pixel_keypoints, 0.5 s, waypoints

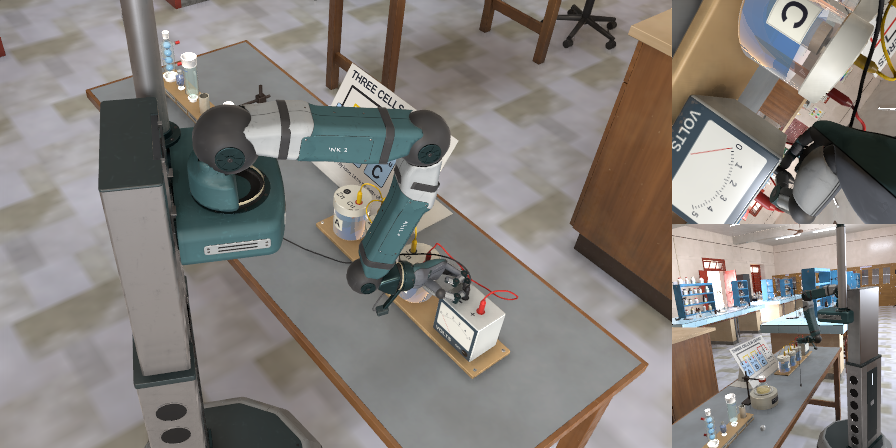R 286 148 1542, 86 48 -16, 45 -60 66, 1, tips 16 34 106, 18 56 109, 7 44 66. Base. Camera 1293, 5 -72 -69

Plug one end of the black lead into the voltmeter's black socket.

R566552493612600490617584495t502493500i499511499m500500507 B500500500
